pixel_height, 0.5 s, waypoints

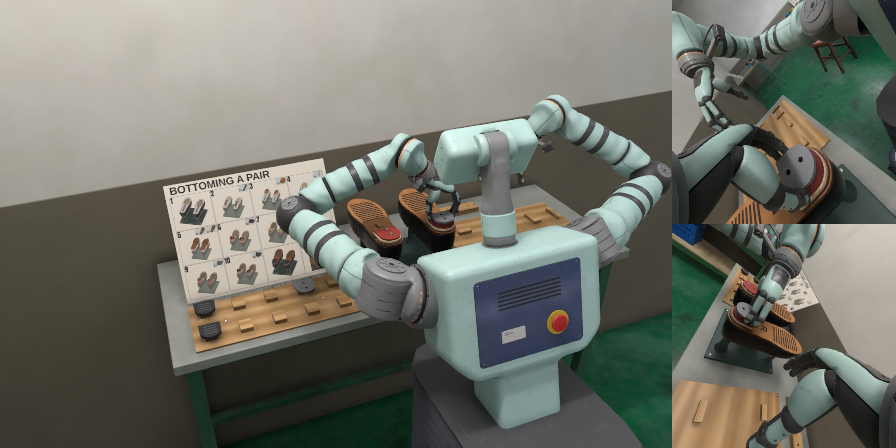R 397 686 1357, 0 100 0, -97 0 26, 81, tips 12 -10 103, 18 88 104, 3 89 105. L 233 730 1265, 0 100 0, -95 0 -32, 47, tips 13 -10 104, 18 -69 105, 3 -69 105. Base. Camera 913, -2 51 86, 100 4 0

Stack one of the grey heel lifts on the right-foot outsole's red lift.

R500178227500500500500t500500500m500500500 L440216176500500500485t501485498i500509499m500506499 B500500500
